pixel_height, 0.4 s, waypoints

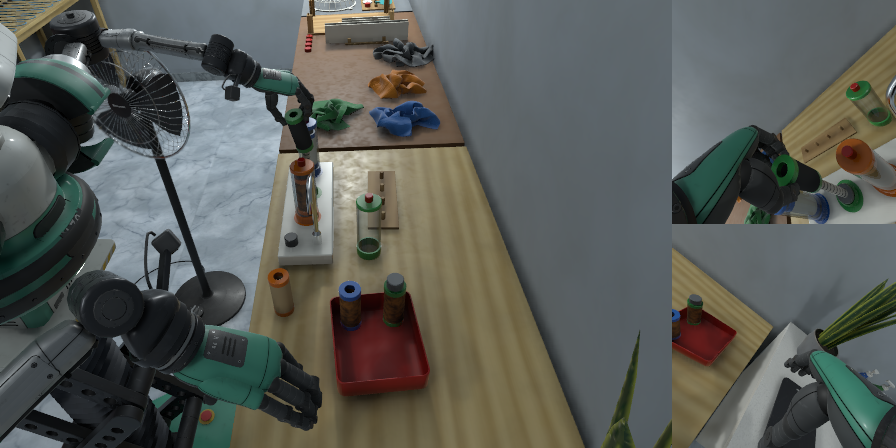R -110 502 270, 0 100 0, 100 0 0, 96, tips 15 -12 123, 21 106 124, 4 106 125, -13 107 122, -28 104 102. L -122 529 978, 16 96 23, -98 19 -10, 36, tips 16 -22 124, 21 -73 125, 4 -72 125, -12 -67 122, -28 -69 109. Base. Camera 806, -3 66 75, 100 4 0

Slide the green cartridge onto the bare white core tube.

R259395304t500500500 L300112277475499519485t502476493i499515497m501508498l500500500 B500500500
